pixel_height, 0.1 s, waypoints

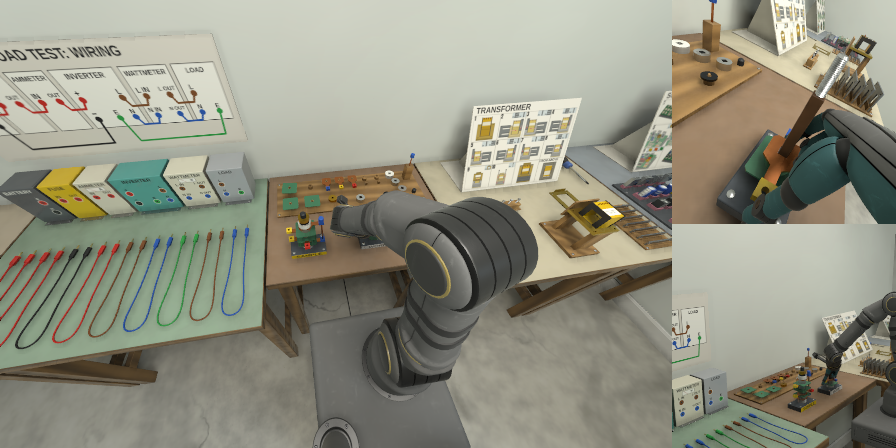R 112 565 418, -7 92 38, 99 0 16, 51, tips 13 -4 105, 13 82 106, 5 36 62. Base. Head -10 52. Camera 613, 0 79 62, 100 0 0

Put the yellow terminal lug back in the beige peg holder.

R371229048500499499498t500501500i500498500m500500500 B500500500
